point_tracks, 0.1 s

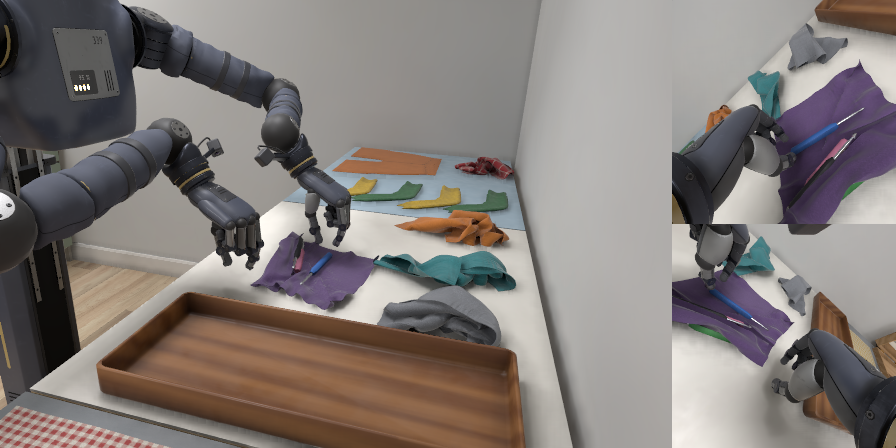R -163 60 827, 0 94 33, 94 12 -32, 14, tips 15 26 124, 15 67 125, 6 44 75, -10 40 66, -21 39 59. L -16 28 960, -1 94 34, -94 -13 33, 10, tips 15 -29 124, 15 -64 125, 6 -44 74, -10 -40 66, -21 -39 59. Base. Camera 401, 4 -94 -34
0: (233.1, 189.8, 0.788)
1: (228.7, 257.7, 0.833)
2: (246.8, 260.6, 0.822)
3: (0.015, 0.026, 0.124)
4: (0.015, 0.067, 0.125)
5: (0.006, 0.044, 0.075)
6: (-0.010, 0.040, 0.066)
7: (-0.021, 0.039, 0.059)
10: (327.3, 177.3, 0.920)
11: (319.6, 236.4, 0.965)
12: (334.0, 238.5, 0.955)
13: (0.015, -0.029, 0.124)
14: (0.015, -0.064, 0.125)
15: (0.006, -0.044, 0.074)
16: (-0.010, -0.040, 0.066)
17: (-0.021, -0.039, 0.059)
base: (0.000, 0.000, 0.000)

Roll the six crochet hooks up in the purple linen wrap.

0: (233.0, 189.8, 0.788)
1: (228.6, 257.8, 0.833)
2: (246.6, 260.6, 0.822)
3: (0.015, 0.027, 0.124)
4: (0.014, 0.067, 0.125)
5: (0.006, 0.043, 0.075)
6: (-0.010, 0.040, 0.065)
10: (321.2, 168.9, 0.934)
11: (313.7, 227.6, 0.979)
12: (329.3, 229.5, 0.969)
13: (0.015, -0.027, 0.124)
14: (0.015, -0.067, 0.125)
